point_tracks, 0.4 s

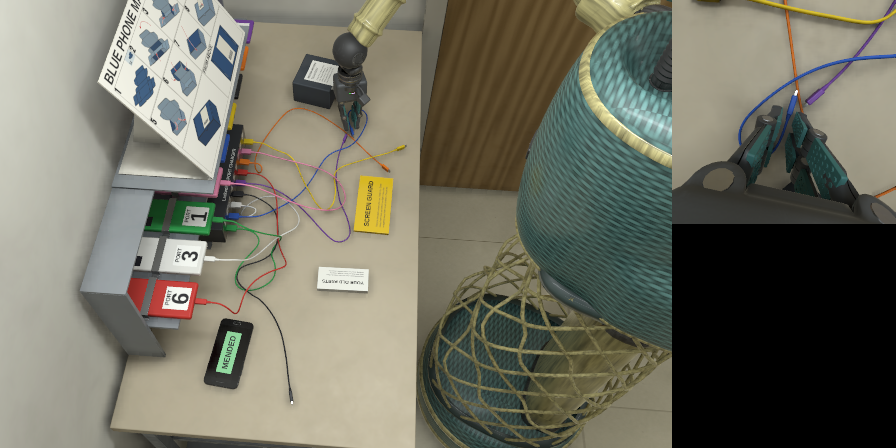R 39 -288 1791, 2 61 79, -98 18 -11, 16. Base. Camera 1396, 0 -52 -85
0: (349.0, 84.3, 1.695)
1: (355.4, 117.2, 1.793)
2: (342.6, 119.3, 1.788)
base: (0.000, 0.000, 0.000)

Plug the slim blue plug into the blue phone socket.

0: (348.9, 85.1, 1.698)
1: (355.3, 117.9, 1.795)
2: (342.5, 120.0, 1.791)
